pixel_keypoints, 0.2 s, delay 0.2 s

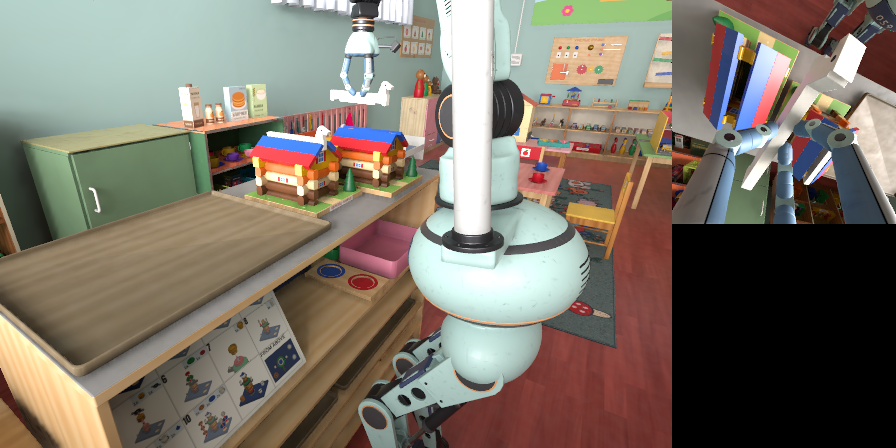R 70 -378 1075, -2 92 39, -65 28 -71, 20, tips 0 -16 147, 16 11 147, -16 11 146. Base. Camera 1197, 1 -92 -40

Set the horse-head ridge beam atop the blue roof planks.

R536255581536318573532319583t500517491i494488495m506488495
